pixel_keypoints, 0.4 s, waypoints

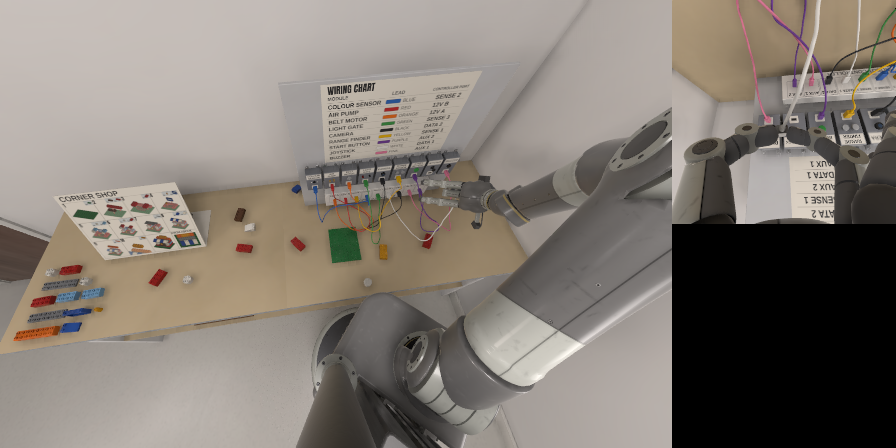R 438 -121 825, -7 -27 96, -100 -1 -8, 9, tips 0 -19 159, 30 126 156, 0 13 161, -30 126 156. Base. Head 33 62. Camera 923, 0 -47 -88

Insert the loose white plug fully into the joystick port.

R625447604604442588599444587t500510495i500500500m500485491r500499500 B500500500 E499500
